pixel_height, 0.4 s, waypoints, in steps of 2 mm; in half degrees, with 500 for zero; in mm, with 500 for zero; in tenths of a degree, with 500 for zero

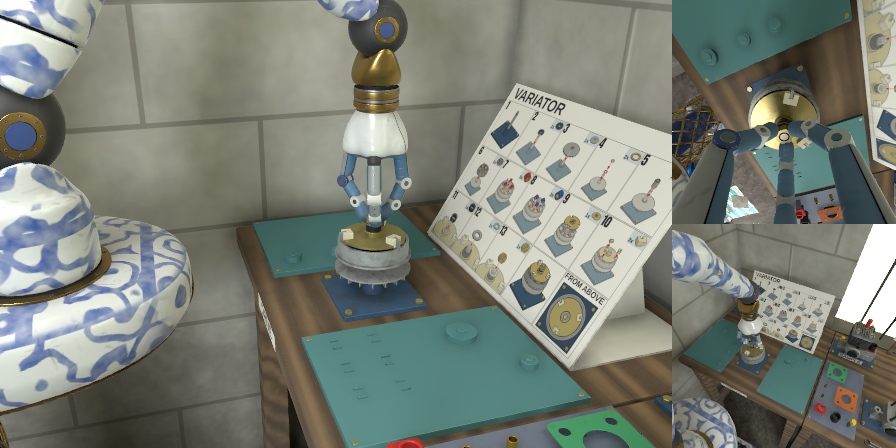R 53 333 809, 0 100 0, 82 0 -58, 15, tips 0 -16 146, 14 6 146, -11 10 146. Base. Camera 1265, 0 40 92, 100 0 0

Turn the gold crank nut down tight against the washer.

R373212466501501500624t500438502i552532503m442529502 B500500500
